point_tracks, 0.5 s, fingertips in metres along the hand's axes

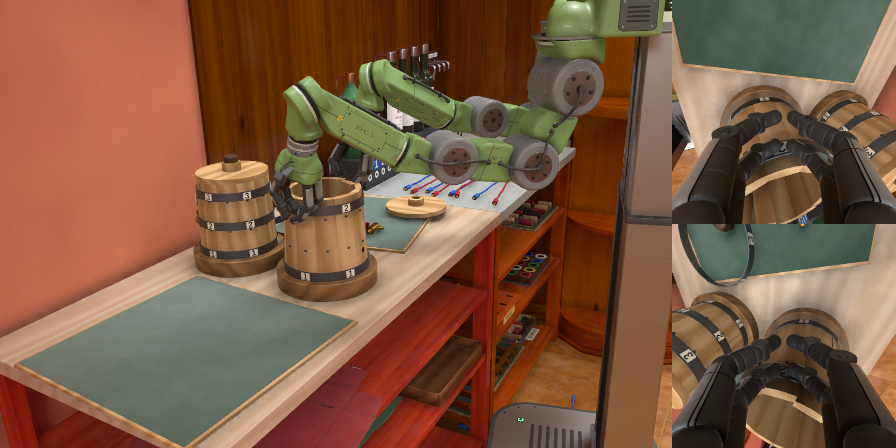R 23 -100 1567, -28 91 32, 87 38 -32, 5, tips 18 -10 147, 18 11 147, -18 10 147, -18 -11 147. L -86 -25 1364, -13 80 59, -87 -38 32, 5, tips 19 10 146, 18 -10 147, -18 -10 147, -18 11 147. Base. Camera 643, -5 -94 -34
0: (359.4, 133.3, 1.529)
1: (340.1, 179.1, 1.571)
2: (349.2, 182.9, 1.562)
3 thumb: (0.018, -0.010, 0.147)
4 index: (0.018, 0.011, 0.147)
5 middle: (-0.018, 0.010, 0.147)
6 ring: (-0.018, -0.011, 0.147)
10: (299.4, 161.8, 1.294)
11: (288.5, 208.9, 1.368)
12: (298.6, 213.3, 1.360)
13 thumb: (0.019, 0.010, 0.146)
14 index: (0.018, -0.010, 0.147)
15 middle: (-0.018, -0.010, 0.147)
16 ring: (-0.018, 0.011, 0.147)
base: (0.000, 0.000, 0.000)

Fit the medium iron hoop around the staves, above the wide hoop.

0: (362.3, 132.5, 1.534)
1: (342.4, 178.2, 1.574)
2: (351.7, 182.1, 1.566)
5 middle: (-0.018, 0.008, 0.145)
6 ring: (-0.018, -0.010, 0.147)
10: (303.9, 160.9, 1.306)
11: (293.1, 207.4, 1.381)
12: (302.9, 211.8, 1.373)
14 index: (0.018, -0.011, 0.146)
15 middle: (-0.018, -0.011, 0.147)
16 ring: (-0.018, 0.012, 0.147)
base: (0.000, 0.000, -0.001)
